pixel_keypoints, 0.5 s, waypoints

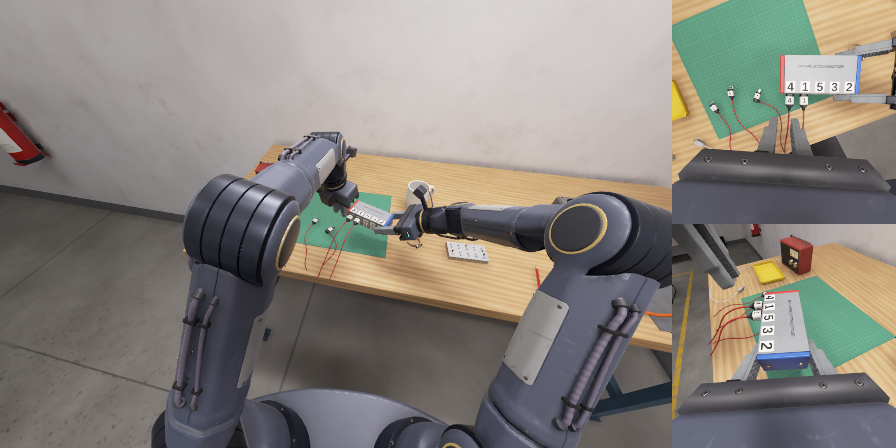R 143 -2 743, -71 4 71, 55 -59 59, 60. L 14 -39 697, 16 52 84, 78 45 -43, 18. Camera 636, 0 -71 -71

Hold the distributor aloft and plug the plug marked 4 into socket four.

R578524586539536576546514566 L504434508508486501501474504
